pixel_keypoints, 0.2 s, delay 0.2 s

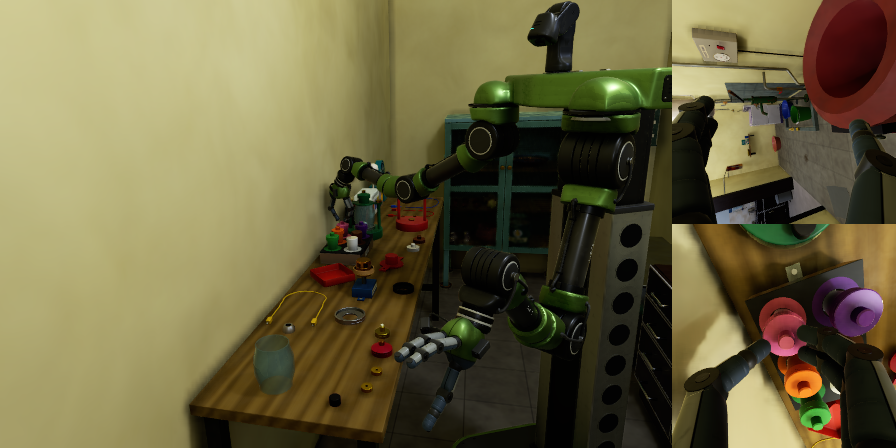R 25 -27 2090, 9 96 25, 88 4 -48, 25, tips 0 -22 145, 12 21 147, -12 21 147. L 128 255 745, -69 53 -50, 30 83 47, 126, tips 0 75 145, 12 -74 147, -12 -74 147. Base. Camera 690, -5 -96 -28

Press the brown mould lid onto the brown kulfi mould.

R520436498516478500527478496t500501499i500500500m500500500 L626671500592792500571697500 B500500500
